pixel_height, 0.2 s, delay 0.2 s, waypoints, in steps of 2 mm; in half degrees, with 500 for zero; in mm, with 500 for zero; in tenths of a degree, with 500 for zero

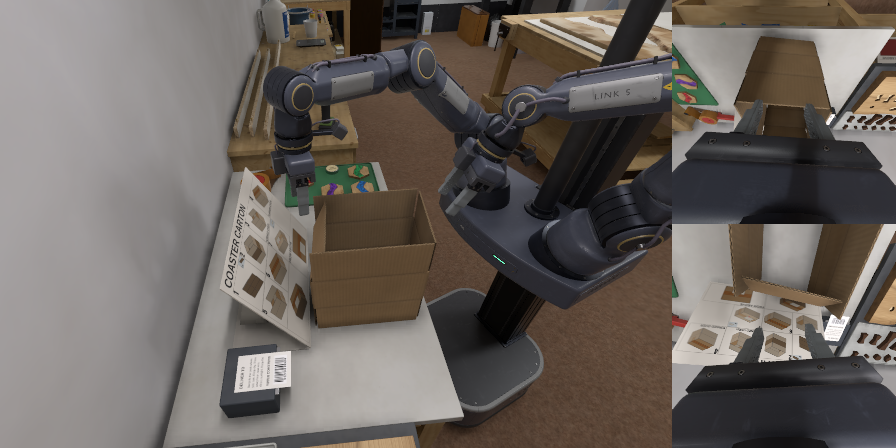R -88 432 547, -2 100 -4, 32 -3 -95, 60. L 230 449 561, -42 91 0, 0 0 -100, 60. Base. Camera 1591, -2 68 74, 100 3 0

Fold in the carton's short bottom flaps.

R304222549503529498500 L441210555500500500500 B500500500
